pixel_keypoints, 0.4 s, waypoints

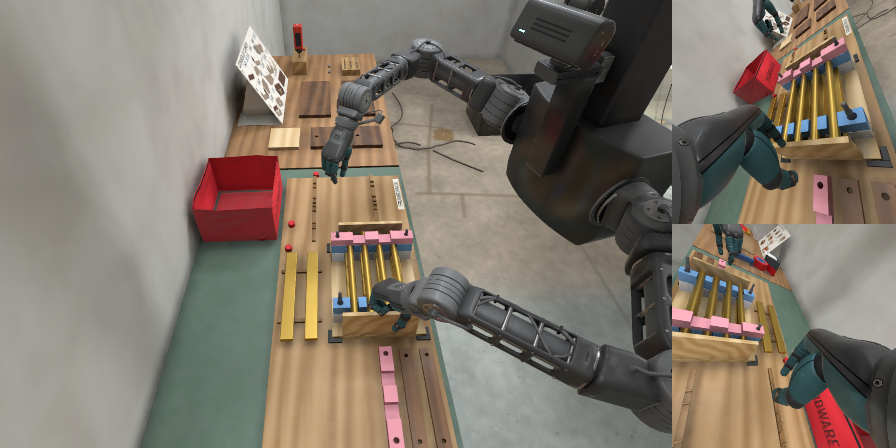R 8 -138 1172, 1 71 71, -55 59 -59, 12, tips 15 28 124, 15 66 126, 7 44 74, -10 40 66. L 112 203 886, -13 76 64, 56 59 -58, 26, tips 14 -18 124, 15 -75 125, 7 -43 74, -10 -40 66. Base. Camera 1698, -1 -71 -70

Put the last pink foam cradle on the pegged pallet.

R502375500504424498500431502t500500500i500500500m500500500r500500500 L571643416561708424552678432t500500500i500500500m500500500r500500500 B500500500
